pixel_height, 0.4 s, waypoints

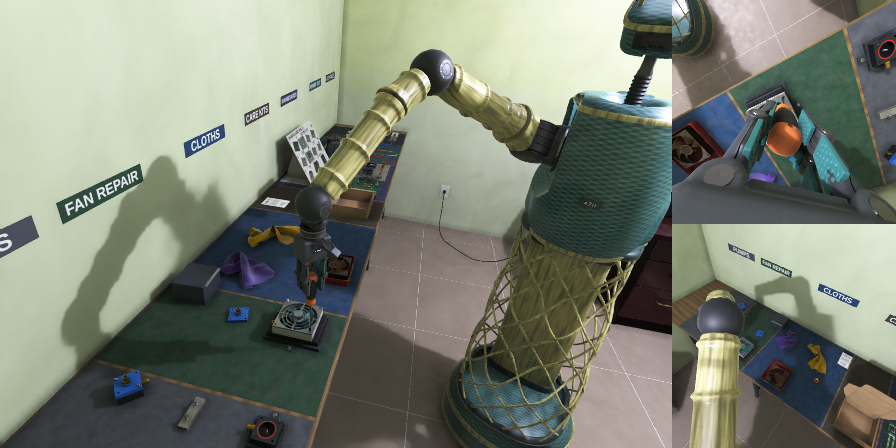R -30 625 809, 0 100 1, -84 0 -55, 31. Base. Camera 858, 3 48 88, 100 -6 0

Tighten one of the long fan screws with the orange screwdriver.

R310281237499441499469 B500500500
